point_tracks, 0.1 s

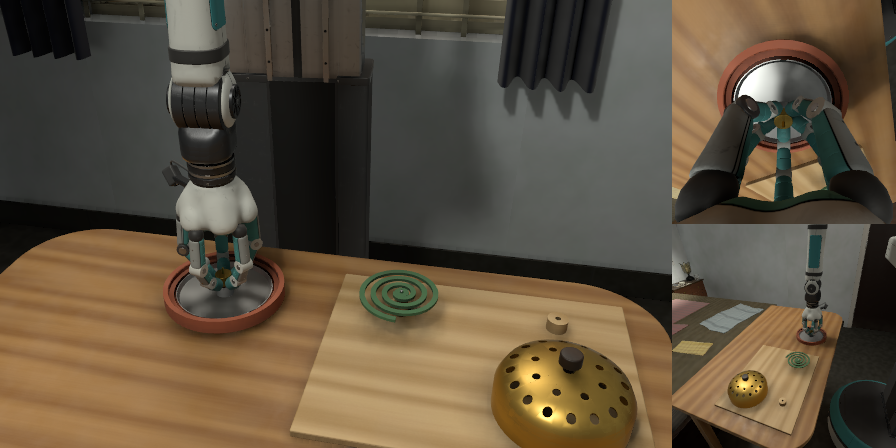R -154 69 919, 1 86 52, 99 7 -13, 17, tips 0 -17 146, 15 -5 146, 10 13 147, -10 13 147, -16 -5 146. Camera 570, -1 -86 -51
0: (214.2, 196.5, 0.857)
1: (209.9, 272.2, 0.921)
2: (235.9, 274.4, 0.916)
3: (0.000, -0.017, 0.146)
4: (0.015, -0.005, 0.146)
5: (0.010, 0.013, 0.147)
6: (-0.010, 0.013, 0.147)
7: (-0.016, -0.005, 0.146)

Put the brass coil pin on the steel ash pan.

0: (214.4, 197.0, 0.857)
1: (215.3, 273.1, 0.921)
2: (230.7, 274.4, 0.918)
3: (0.000, -0.003, 0.139)
4: (-0.002, 0.001, 0.136)
5: (-0.001, -0.003, 0.136)
6: (0.001, -0.003, 0.136)
7: (0.001, -0.001, 0.135)
